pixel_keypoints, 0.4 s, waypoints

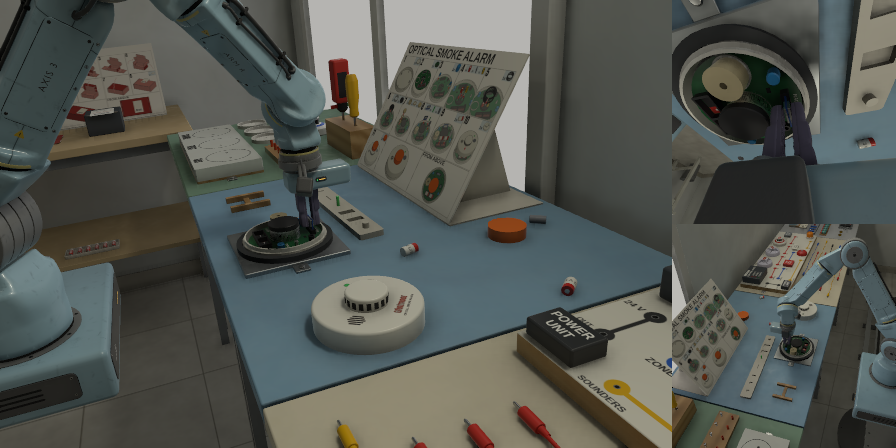R -48 -10 934, 9 92 38, 94 -21 27, 8. Base. Camera 384, -9 -92 -38

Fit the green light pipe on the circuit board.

R461366497459475497478469497 B500499500
